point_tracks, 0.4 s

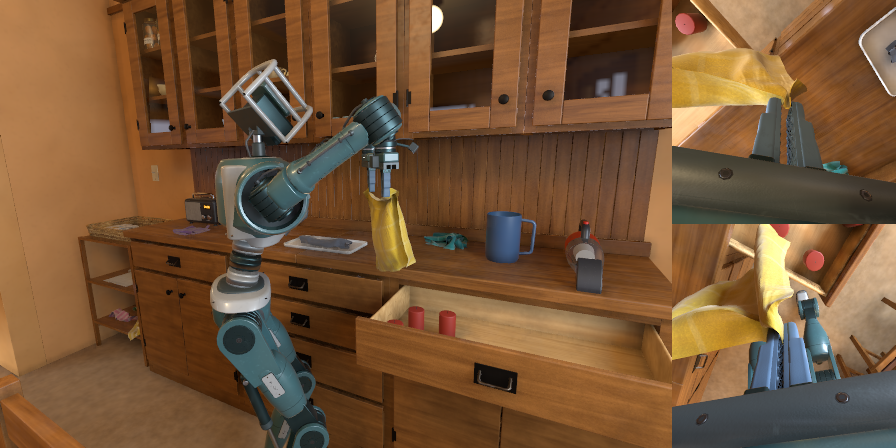R 150 -94 1111, 4 98 20, 18 19 -97, 2. L 124 -126 1283, 3 98 20, -12 -19 97, 7. Base. Camera 599, -3 -98 -20
0: (384.2, 151.7, 1.087)
1: (383.5, 191.7, 1.121)
2: (385.7, 192.4, 1.100)
10: (370.0, 152.2, 1.259)
11: (369.6, 186.8, 1.296)
12: (371.2, 187.5, 1.269)
base: (0.000, 0.000, 0.000)

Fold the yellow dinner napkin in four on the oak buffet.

0: (384.2, 151.7, 1.087)
1: (383.6, 191.6, 1.120)
2: (385.6, 192.3, 1.101)
10: (369.9, 152.2, 1.259)
11: (369.6, 186.7, 1.295)
12: (371.2, 187.5, 1.270)
